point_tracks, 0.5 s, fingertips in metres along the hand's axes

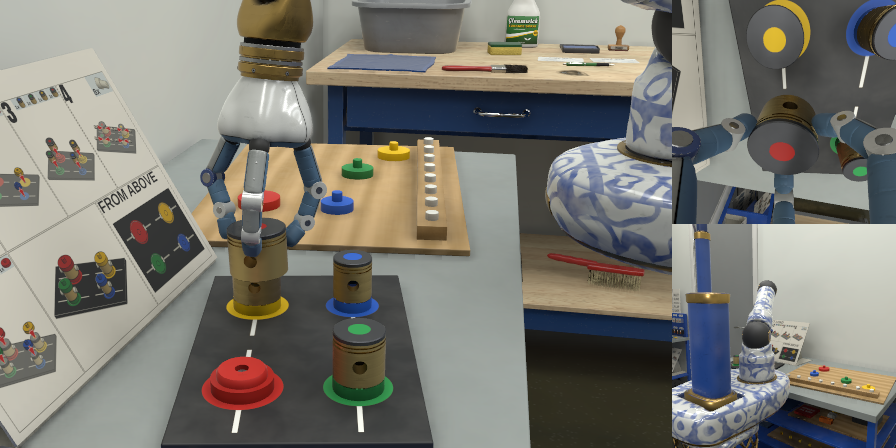R -76 8 784, -10 97 23, 84 20 -50, 51, tips 0 -34 146, 30 17 146, -29 16 146. Base. Camera 399, 0 -94 -34
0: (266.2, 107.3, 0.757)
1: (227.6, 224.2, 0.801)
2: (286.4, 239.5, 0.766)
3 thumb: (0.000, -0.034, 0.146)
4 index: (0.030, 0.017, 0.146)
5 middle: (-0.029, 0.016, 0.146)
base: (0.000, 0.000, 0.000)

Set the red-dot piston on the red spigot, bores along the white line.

0: (252.2, 172.3, 0.685)
1: (210.9, 301.7, 0.717)
2: (268.8, 314.9, 0.698)
3 thumb: (0.000, -0.020, 0.143)
4 index: (0.013, 0.005, 0.140)
5 middle: (-0.014, 0.006, 0.140)
